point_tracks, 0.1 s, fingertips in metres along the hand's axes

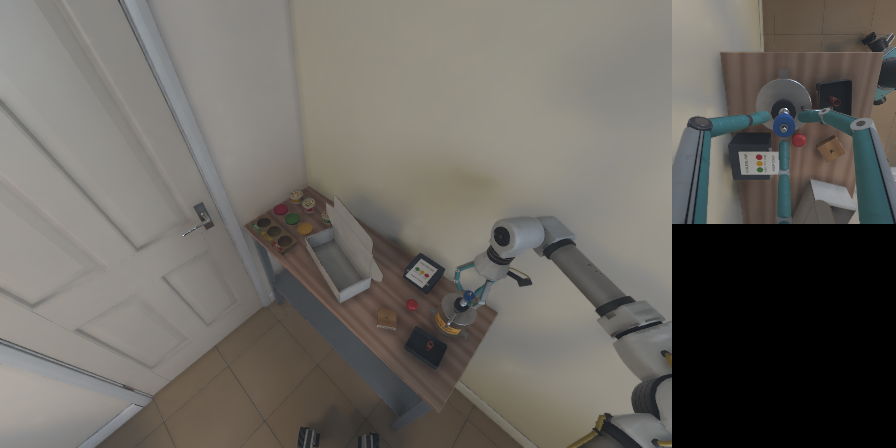R 419 221 822, 1 68 73, -96 20 -18, 42, tips 0 -28 199, 24 14 199, -23 14 199. Base. Camera 975, -1 -68 -74
0: (484.1, 272.7, 0.734)
1: (477.0, 291.0, 0.828)
2: (459.6, 295.9, 0.817)
3 thumb: (0.000, -0.028, 0.199)
4 index: (0.024, 0.014, 0.199)
5 middle: (-0.023, 0.014, 0.199)
base: (0.000, 0.000, 0.000)

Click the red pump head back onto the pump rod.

0: (484.1, 272.7, 0.734)
1: (477.6, 290.8, 0.828)
2: (459.0, 296.0, 0.816)
3 thumb: (0.000, -0.030, 0.199)
4 index: (0.026, 0.015, 0.199)
5 middle: (-0.025, 0.014, 0.200)
